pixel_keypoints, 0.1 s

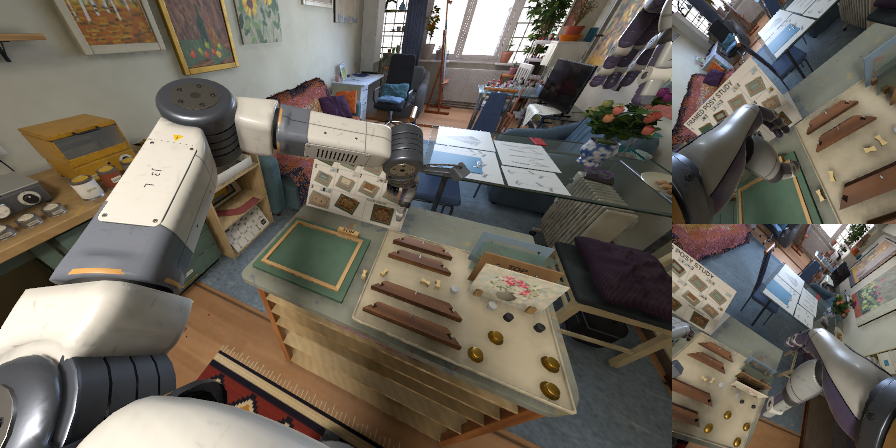R 373 -182 292, 0 75 66, 42 -60 68, 96, tips 15 -12 123, 21 106 124, 4 106 125, -13 107 122, -28 104 102. L 175 -38 592, 0 76 66, -42 59 -69, 47, tips 15 -16 124, 24 -78 125, 7 -78 125, -10 -40 66, -22 -39 59. Base. Head 25 41. Camera 600, 0 -75 -66

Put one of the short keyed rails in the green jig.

R875107501 L586446576572513566577488569i500500500m500500500r500500501l500500500 B500500500
